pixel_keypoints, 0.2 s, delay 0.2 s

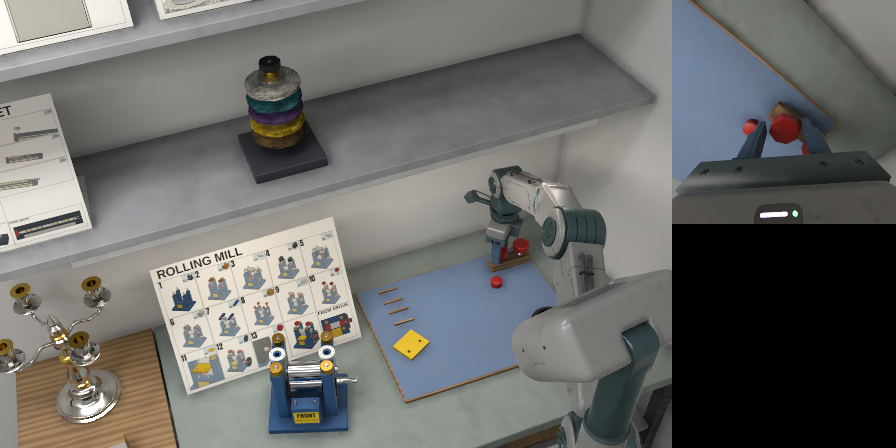R 406 68 1877, 6 73 68, 47 -62 62, 50. Base. Camera 1417, -6 -73 -68

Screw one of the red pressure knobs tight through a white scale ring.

R665486500659544508663535492 B500500500
